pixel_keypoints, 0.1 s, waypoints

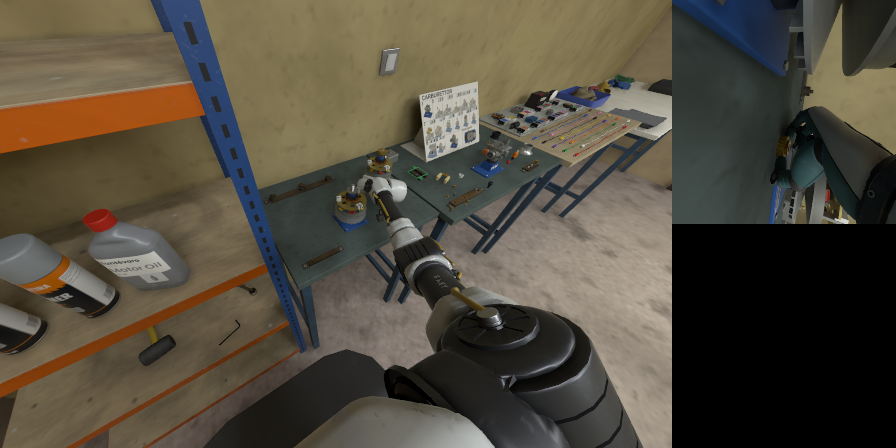R 135 -140 958, 24 -9 97, -94 -25 21, 17, tips 17 24 106, 18 67 107, 6 43 71, -9 40 63, -21 39 57. Base. Head -31 46. Camera 611, 1 -68 -73

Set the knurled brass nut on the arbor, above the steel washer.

R533435461536447469531445466t501505499i501493498m500500496r499500496l500501496 B500500500 E503501
